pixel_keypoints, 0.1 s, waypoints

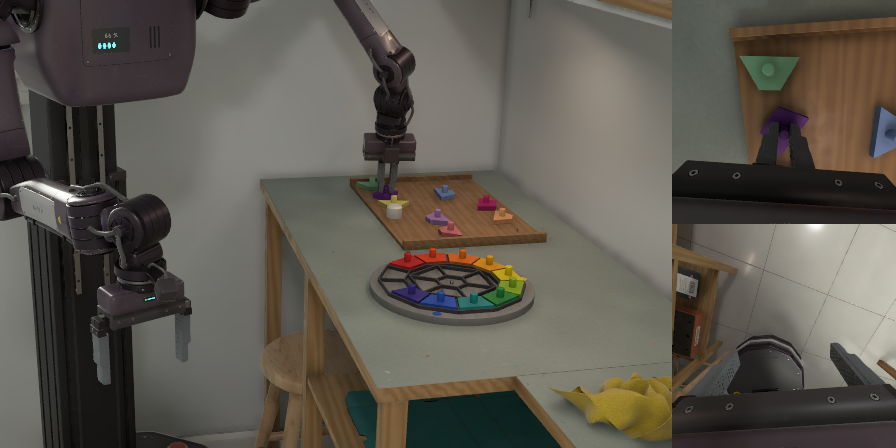R -270 195 1407, -3 94 33, -79 18 -59, 110. L 111 -84 2231, -5 87 49, 100 1 9, 13. Base. Camera 1465, 3 -94 -33

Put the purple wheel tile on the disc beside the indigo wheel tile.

R306587500349688500266723500 L553369499553442499544442500 B500500499
